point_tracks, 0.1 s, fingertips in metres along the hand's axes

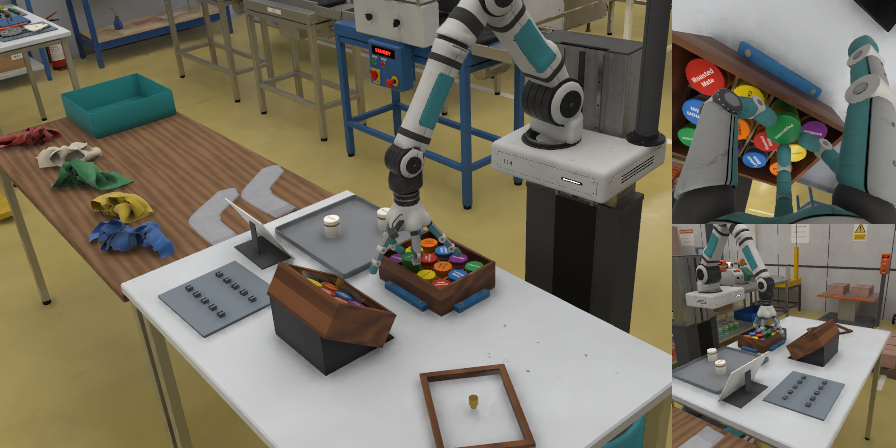R 178 78 1834, 10 88 47, -20 -45 87, 36, tips 0 -27 133, 100 -32 140, 15 21 133, -15 21 133, -105 -34 136. Base. Camera 1044, -10 -87 -48
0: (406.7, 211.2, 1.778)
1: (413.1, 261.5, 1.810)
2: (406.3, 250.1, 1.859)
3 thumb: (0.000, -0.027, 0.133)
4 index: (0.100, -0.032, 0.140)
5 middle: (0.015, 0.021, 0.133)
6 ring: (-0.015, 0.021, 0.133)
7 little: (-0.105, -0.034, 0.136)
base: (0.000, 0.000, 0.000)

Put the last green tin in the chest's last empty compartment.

0: (407.2, 217.9, 1.787)
1: (412.5, 266.3, 1.825)
2: (407.5, 257.8, 1.861)
3 thumb: (0.000, -0.024, 0.131)
4 index: (0.100, -0.032, 0.139)
5 middle: (0.014, 0.019, 0.133)
6 ring: (-0.013, 0.019, 0.131)
7 little: (-0.106, -0.034, 0.135)
